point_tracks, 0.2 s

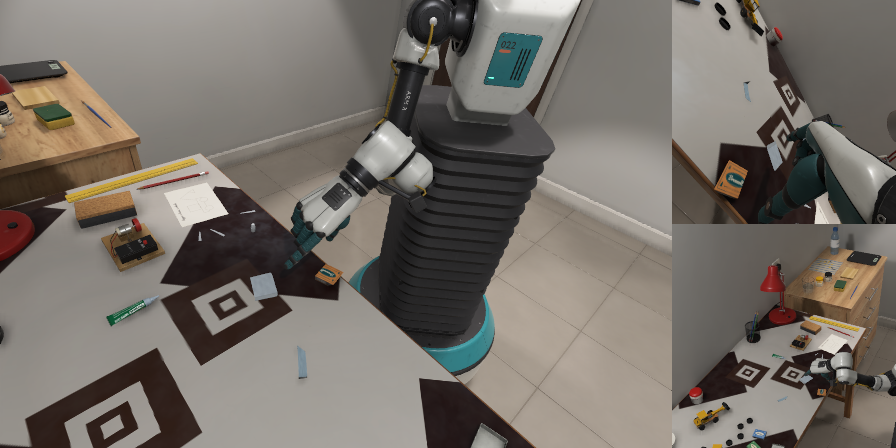R -46 45 693, -40 63 66, -59 37 -72, 72, tips 15 -12 123, 15 105 124, 6 44 74, -10 40 66, -21 39 59. Camera 547, 7 -78 -62
0: (336.7, 203.8, 0.614)
1: (325.2, 237.9, 0.726)
2: (292.9, 259.2, 0.660)
3: (0.015, -0.012, 0.123)
4: (0.015, 0.105, 0.124)
5: (0.006, 0.044, 0.074)
6: (-0.010, 0.040, 0.066)
7: (-0.021, 0.039, 0.059)

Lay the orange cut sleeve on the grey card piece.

0: (349.6, 208.0, 0.614)
1: (334.2, 237.1, 0.730)
2: (305.4, 262.0, 0.664)
4: (0.016, 0.106, 0.124)
6: (-0.010, 0.041, 0.066)
